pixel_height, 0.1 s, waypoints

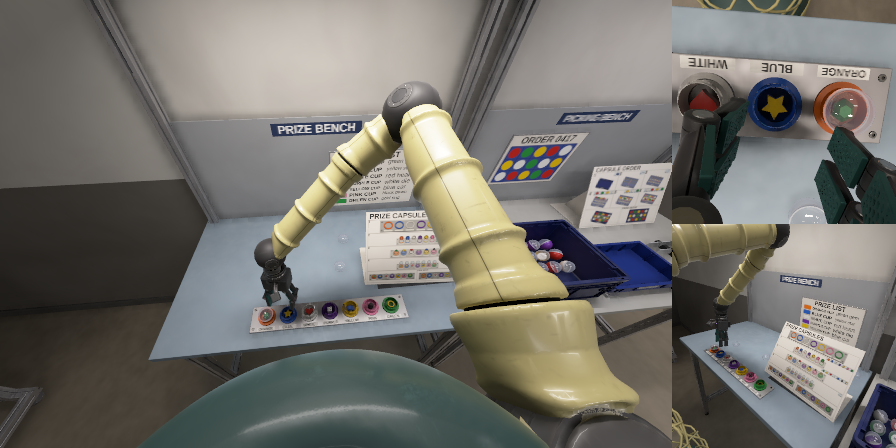R -185 732 354, -2 100 -10, -99 0 13, 67. Base. Camera 826, 0 71 70, 100 0 0

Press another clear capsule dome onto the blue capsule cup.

R279291105487524504500 B500500501
